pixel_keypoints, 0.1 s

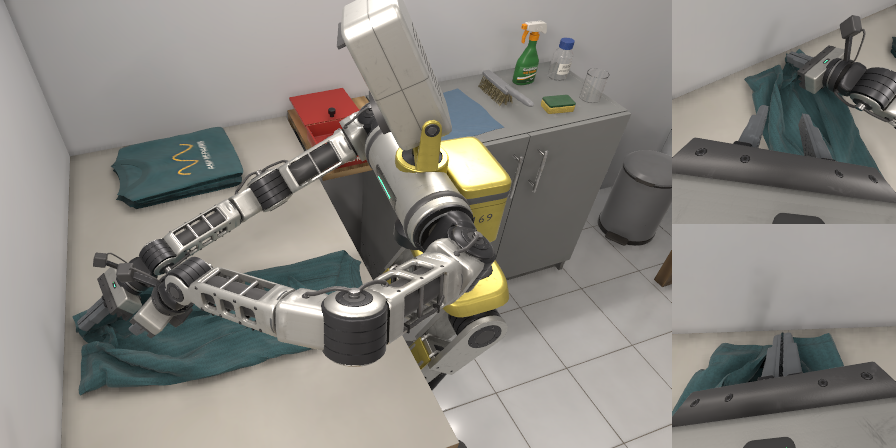R -531 210 1127, -74 67 0, -52 -58 63, 2. L -351 173 979, -59 40 70, 38 -63 68, 44. Base. Camera 1748, -1 -73 -68

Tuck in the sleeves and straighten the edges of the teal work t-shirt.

R293594506254655508252648505 L334609500 B500500500
